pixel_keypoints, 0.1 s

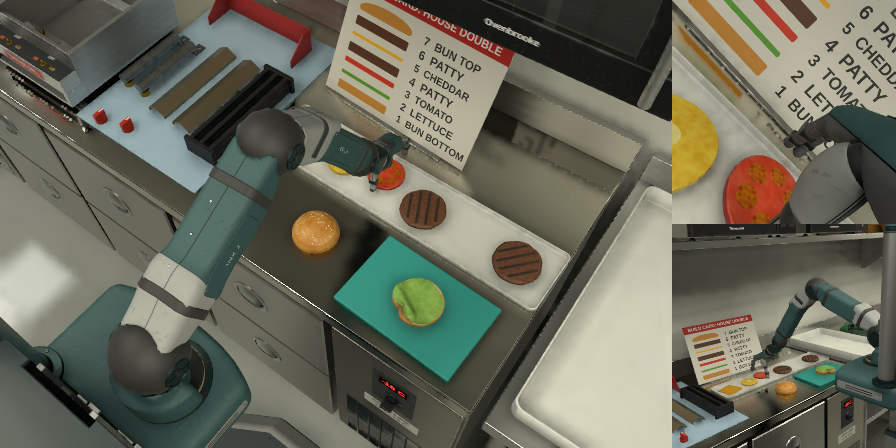R 116 -128 1493, 10 45 88, 56 -76 33, 96, tips 15 -12 123, 21 105 124, 4 105 126. Base. Camera 1207, -3 -55 -84

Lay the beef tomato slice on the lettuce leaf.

R551365502539439503566382502t500501500i500499500m500501500 B500500500
